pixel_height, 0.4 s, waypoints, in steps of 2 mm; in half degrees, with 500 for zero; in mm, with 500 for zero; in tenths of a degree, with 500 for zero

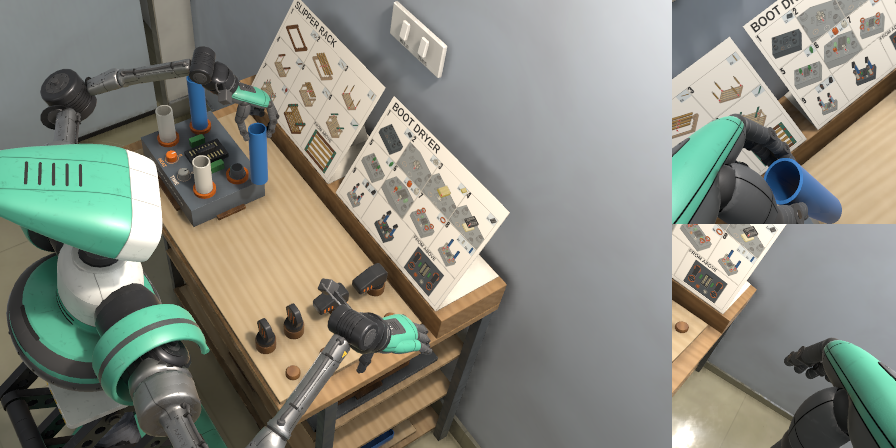R 160 1273 737, 0 100 0, 84 0 54, 96, tips 15 -12 123, 21 106 124, 4 106 125, -13 107 122, -28 104 102. L -115 1316 1339, 7 98 -16, -93 0 -37, 35, tips 16 -19 124, 23 -68 126, 5 -68 126, -10 -42 56, -22 -42 51. Base. Camera 2378, 4 77 63, 100 -5 0

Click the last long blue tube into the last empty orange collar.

R387352552500500500500 L234116526500497500485t502465489i498518494m500518492r500500500l501501501 B500500500
